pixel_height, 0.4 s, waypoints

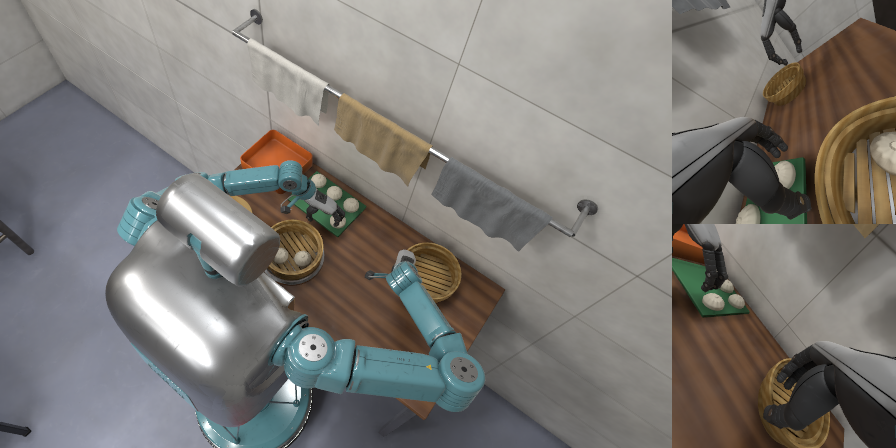R 254 1240 552, 0 100 0, 39 0 92, 36, tips 15 21 125, 21 72 125, 4 72 125. L 33 1279 749, 0 100 0, -99 0 13, 67, tips 15 -6 124, 21 -87 125, 4 -88 125. Base. Camera 1372, 5 87 50, 100 -6 0

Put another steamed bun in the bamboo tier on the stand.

R397273132500500500501t500500500i500500500m500499500 L336215065500476499503t500502500i500498500m500499500 B500500500
